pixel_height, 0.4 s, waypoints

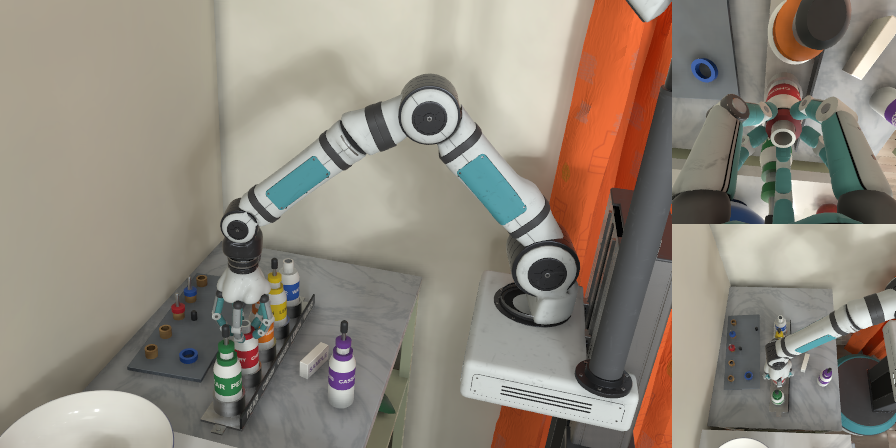R -157 855 1157, 0 100 1, 46 1 -89, 37, tips 0 -25 147, 24 -8 147, 16 21 146, -17 22 146, -26 -8 147. Base. Camera 995, 2 46 89, 100 -4 0

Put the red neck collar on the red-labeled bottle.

R244324146500500500507t500495500i505498500m503505500r498504500l495499500 B500500500
